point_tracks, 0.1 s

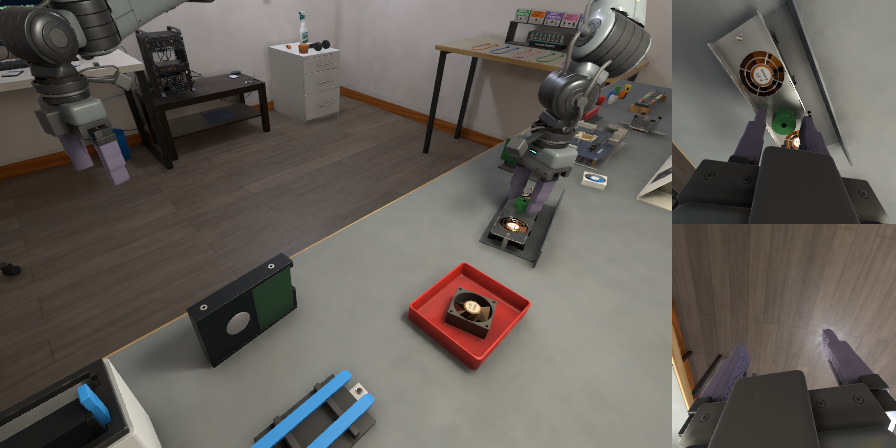R -418 -98 609, -1 80 61, -88 -30 38, 94. L 381 -49 694, -1 80 60, 30 58 -76, 43. Base. Camera 439, 1 -80 -61
0: (67.5, 98.8, 0.536)
1: (119.6, 175.5, 0.587)
2: (79.8, 160.2, 0.631)
10: (546.5, 142.6, 0.622)
11: (535.4, 207.0, 0.670)
12: (513.1, 190.6, 0.718)
base: (0.000, 0.000, 0.000)

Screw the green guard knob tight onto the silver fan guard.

0: (67.4, 98.7, 0.536)
1: (119.5, 175.4, 0.587)
2: (79.7, 160.2, 0.630)
10: (546.6, 142.1, 0.621)
11: (537.4, 206.1, 0.671)
12: (511.5, 190.6, 0.716)
